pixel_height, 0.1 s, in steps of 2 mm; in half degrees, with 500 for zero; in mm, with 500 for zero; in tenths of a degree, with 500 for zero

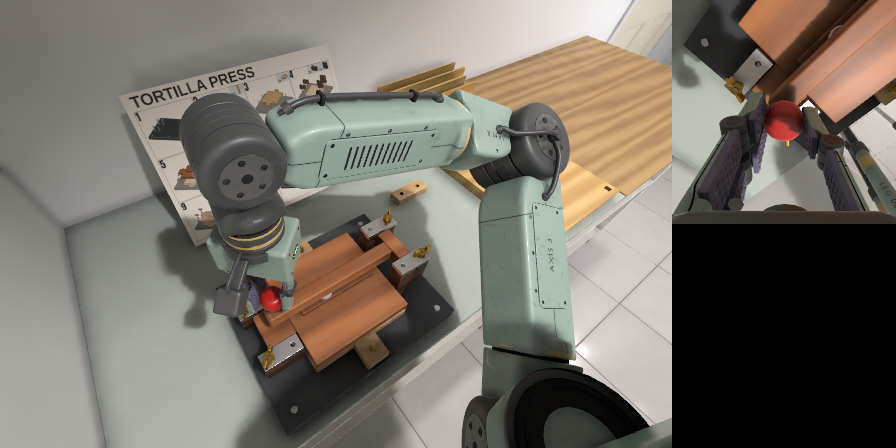R -77 410 205, 0 100 0, 98 0 -20, 31. Base. Camera 1444, 2 78 63, 100 -3 0

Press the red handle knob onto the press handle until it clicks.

R271296515500500500469 B500500500
